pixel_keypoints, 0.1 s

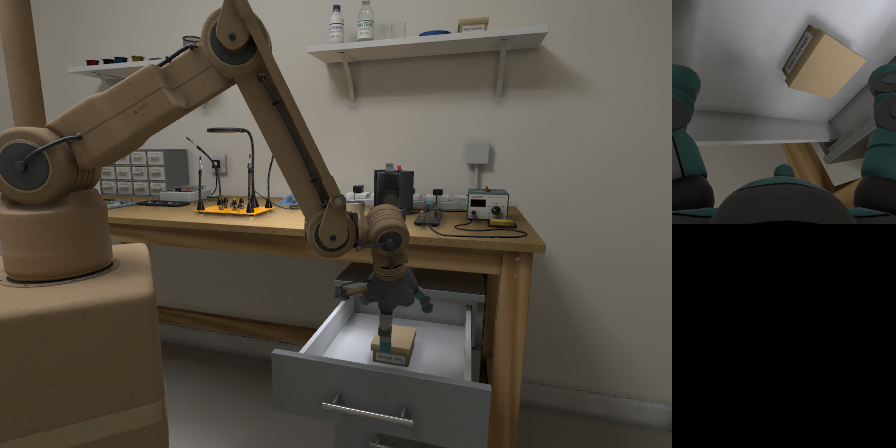R 117 190 833, 12 83 55, 29 -56 78, 132, tips 0 -76 119, 67 38 120, -66 38 120. Camera 1039, 0 -98 -19

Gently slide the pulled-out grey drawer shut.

R549582420546695433560607431t500500500i499500500m501500500
